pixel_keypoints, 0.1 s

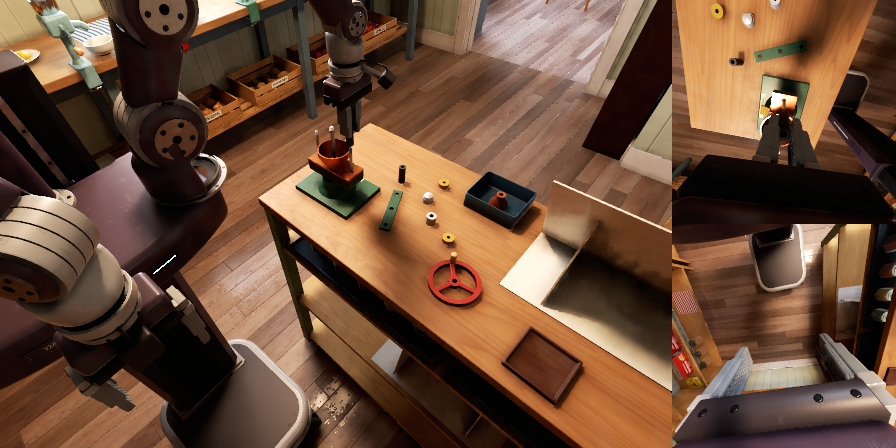R -209 167 446, 7 66 75, 66 -59 46, 94. L 31 -212 815, 7 66 75, -68 58 -45, 17. Base. Camera 693, -7 -66 -75

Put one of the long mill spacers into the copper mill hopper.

R275634500283762500366654500 L510281503510362507516355498 B500500500
